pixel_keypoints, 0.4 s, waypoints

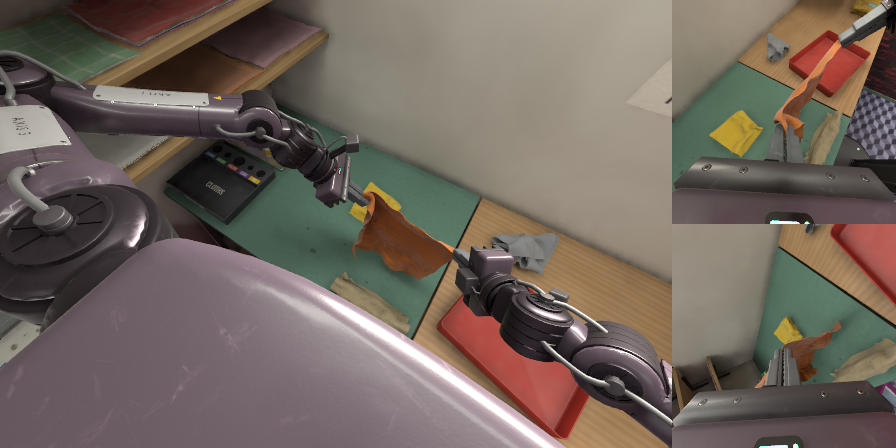R 252 65 548, -3 -33 94, 3 94 33, 1. L 60 -56 617, 67 41 62, -12 88 -46, 2. Base. Head 35 59. Camera 807, 0 -51 -86

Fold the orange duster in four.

R656597506621545508621554504 L494413498523471502525456507 B500500500
